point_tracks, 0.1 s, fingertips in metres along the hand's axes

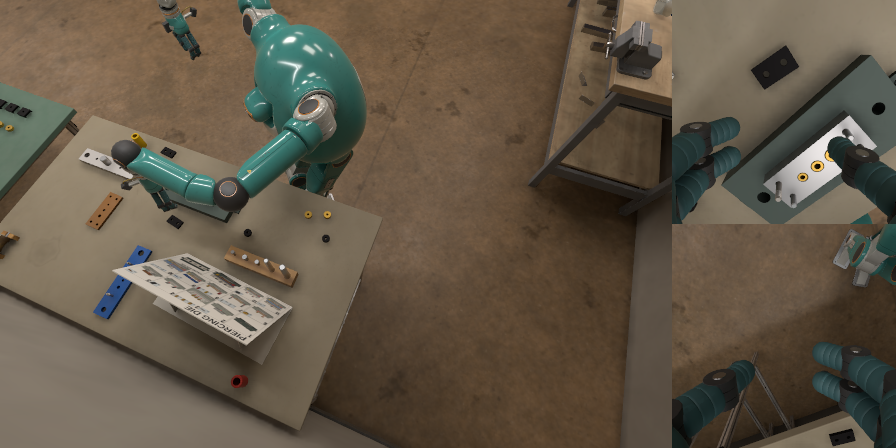R -547 -649 1297, 3 40 92, 72 63 -30, 40, tips 0 -29 145, 12 28 146, -12 28 146. L -551 -91 1139, 3 42 91, -36 -84 40, 61, tips 0 40 145, 12 -39 146, -12 -39 147. Base. Camera 1983, -2 -40 -92
0: (174.5, 19.8, 1.187)
1: (184.2, 46.0, 1.306)
2: (193.7, 53.7, 1.288)
3 thumb: (0.000, -0.029, 0.145)
4 index: (0.012, 0.028, 0.146)
5 middle: (-0.012, 0.028, 0.146)
10: (148.4, 175.8, 1.030)
11: (165.5, 185.6, 1.155)
12: (169.5, 205.7, 1.122)
13 thumb: (0.000, 0.040, 0.145)
14 index: (0.012, -0.039, 0.146)
15 middle: (-0.012, -0.039, 0.147)
base: (0.000, 0.000, 0.000)

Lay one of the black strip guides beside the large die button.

0: (174.4, 19.9, 1.187)
1: (184.1, 46.1, 1.306)
2: (193.6, 53.8, 1.288)
10: (148.2, 176.0, 1.030)
11: (165.4, 185.8, 1.155)
12: (169.4, 205.9, 1.123)
13 thumb: (0.000, 0.039, 0.145)
14 index: (0.012, -0.039, 0.147)
base: (0.042, -0.028, 0.075)
